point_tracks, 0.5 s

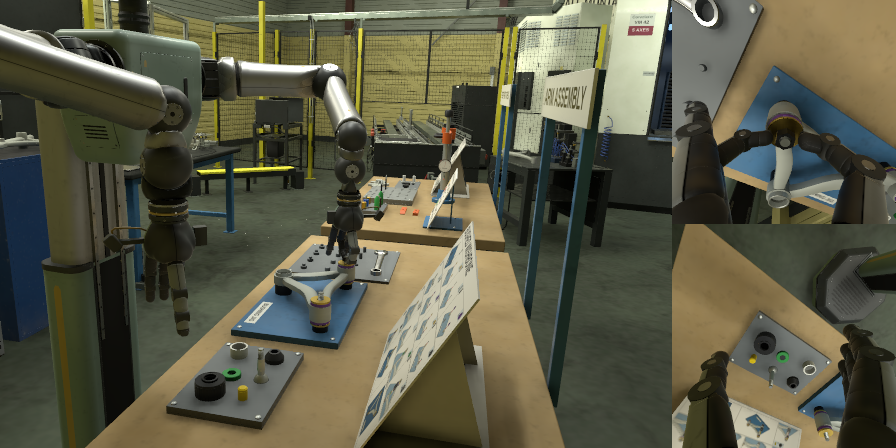R -265 134 872, -4 97 25, -47 -24 85, 126, tips 0 -75 145, 23 74 147, 0 74 147, -23 74 147. L 27 95 1362, -3 97 22, 27 22 -94, 25, tips 0 24 128, 23 -89 140, 0 -19 130, -23 -89 140. Base. Camera 499, 3 -97 -24
0: (168.7, 234.7, 0.842)
1: (181.8, 323.8, 0.809)
2: (163.0, 290.5, 0.934)
3: (0.000, -0.075, 0.145)
4: (0.023, 0.074, 0.147)
5: (0.000, 0.074, 0.147)
6: (-0.023, 0.074, 0.147)
10: (347.3, 214.1, 1.336)
11: (348.2, 263.0, 1.341)
12: (343.0, 257.8, 1.383)
13: (0.000, 0.024, 0.128)
14: (0.023, -0.089, 0.140)
15: (0.000, -0.019, 0.130)
16: (-0.023, -0.089, 0.140)
base: (0.000, 0.000, 0.000)

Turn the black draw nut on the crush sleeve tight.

0: (168.8, 234.8, 0.842)
1: (181.8, 323.8, 0.810)
2: (163.1, 290.6, 0.934)
10: (347.3, 213.6, 1.335)
11: (354.1, 260.7, 1.358)
12: (336.9, 259.1, 1.366)
13: (0.000, 0.022, 0.128)
14: (0.023, -0.102, 0.130)
15: (0.000, -0.020, 0.131)
16: (-0.023, -0.102, 0.130)
